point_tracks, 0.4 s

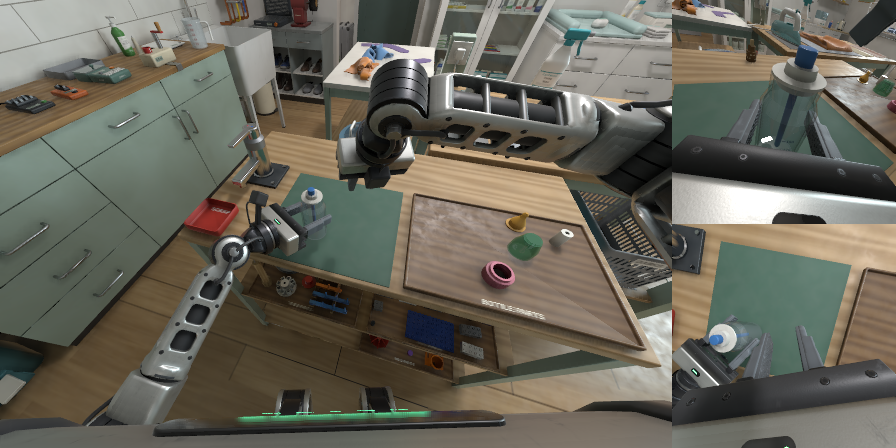R 52 -81 446, -7 25 97, 99 -11 10, 31. L -45 -28 528, 72 -39 58, 68 57 -46, 57. Base. Camera 462, 0 -63 -78
0: (375.9, 147.8, 0.330)
1: (348.2, 183.5, 0.444)
2: (373.5, 181.0, 0.449)
10: (271.0, 231.9, 0.459)
11: (326.8, 220.3, 0.510)
12: (305.9, 202.4, 0.546)
base: (0.000, 0.000, 0.000)

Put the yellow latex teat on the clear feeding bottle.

0: (434.6, 155.9, 0.339)
1: (390.3, 187.7, 0.455)
2: (428.0, 187.9, 0.455)
10: (271.0, 232.1, 0.460)
11: (325.3, 219.2, 0.513)
12: (307.2, 203.7, 0.544)
